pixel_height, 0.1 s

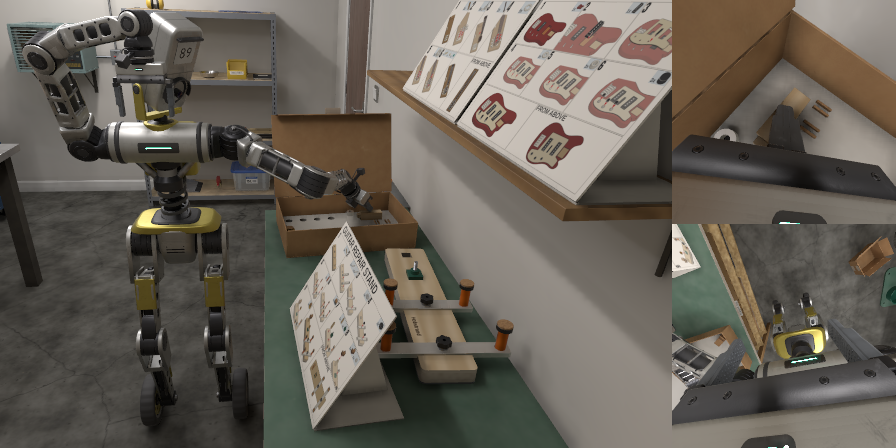R -475 271 1227, 0 100 0, -99 0 -13, 110. L 155 718 1699, 56 70 45, 62 0 -78, 0. Base. Camera 783, 2 42 91, 100 -4 0

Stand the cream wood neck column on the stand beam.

R146111512 L364208062499500501501 B500500500
